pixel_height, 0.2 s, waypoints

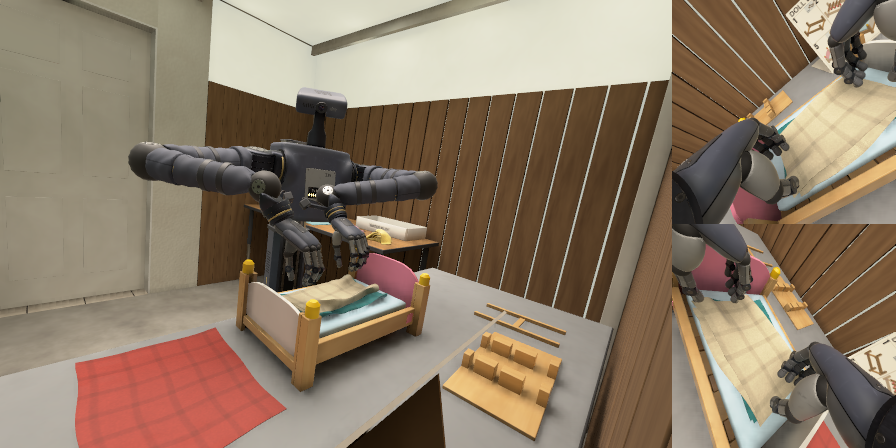R -52 243 677, -1 100 0, 97 1 -23, 29, tips 15 25 125, 21 68 125, 4 69 125, -13 68 121, -28 71 109. L 60 246 827, 10 99 -11, -65 15 74, 40, tips 15 -20 124, 21 -74 126, 4 -75 126, -13 -75 122, -28 -76 109. Base. Camera 390, 2 16 99, 99 -13 0

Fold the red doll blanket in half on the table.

R300276147500500500502t500498500i500502500m500502500r500503500l500502500 L345264145500500500502t500502500i500498500m500498500r500498500l500498500
